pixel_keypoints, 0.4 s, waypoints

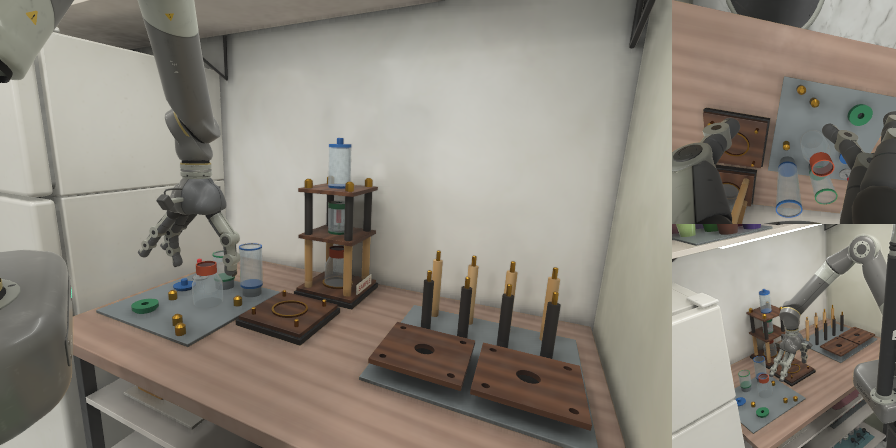R -284 77 785, -2 98 21, -93 -9 34, 114, tips 0 -73 176, 30 125 157, 0 64 178, -30 125 157. Base. Camera 417, 2 -98 -21

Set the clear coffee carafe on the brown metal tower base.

R365455608387535614351526598t500513499i500500500m500485500r500500500 B500500500
